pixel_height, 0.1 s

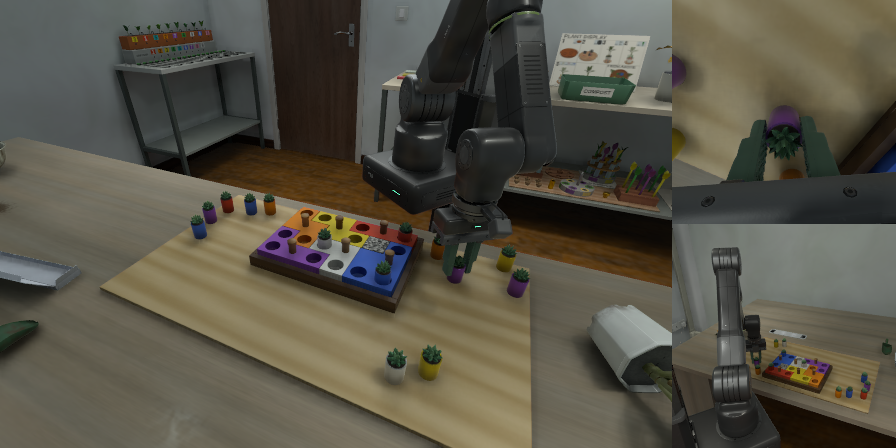R 230 414 493, 0 100 0, -98 0 -18, 27. Base. Camera 454, 0 54 84, 100 0 0

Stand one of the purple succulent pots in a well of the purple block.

R457260053499500501496 B500500500
